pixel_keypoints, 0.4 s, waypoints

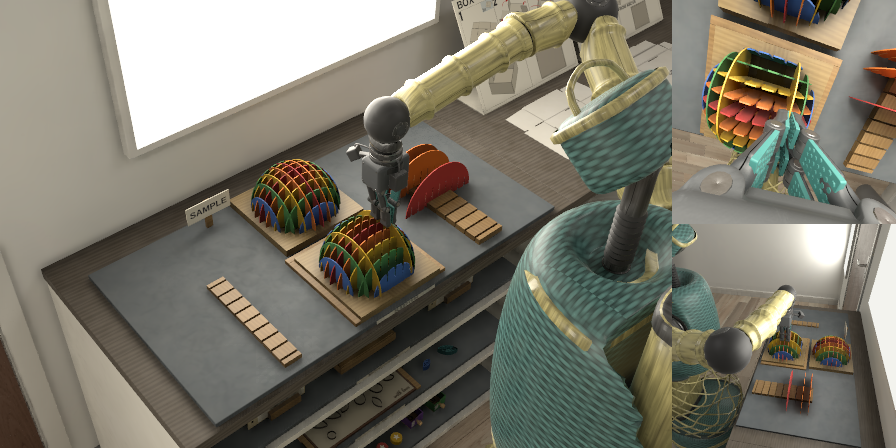R 96 -22 1751, 1 74 67, 77 -43 47, 2. Base. Camera 2063, 0 -74 -67

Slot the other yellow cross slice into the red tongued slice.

R548414501539489499553477503 B500500500
